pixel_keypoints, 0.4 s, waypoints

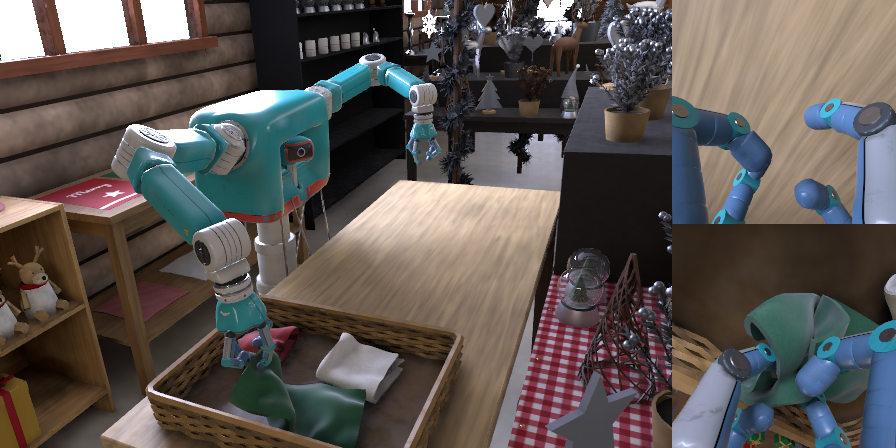R -137 232 934, 19 93 30, 89 -3 -46, 5, tips 0 -6 122, 19 0 91, 0 13 122, -19 0 91. L 291 -211 1856, 7 93 36, 69 -30 66, 37, tips 0 27 120, 19 0 91, 0 -23 123, -19 0 91. Base. Camera 1445, -7 -93 -36

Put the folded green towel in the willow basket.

R386627525398719525407721528t500507496i500500500m500488493r500500500 L586350500592401502580408498t500500500i500500500m500500500r500500500 B500500500
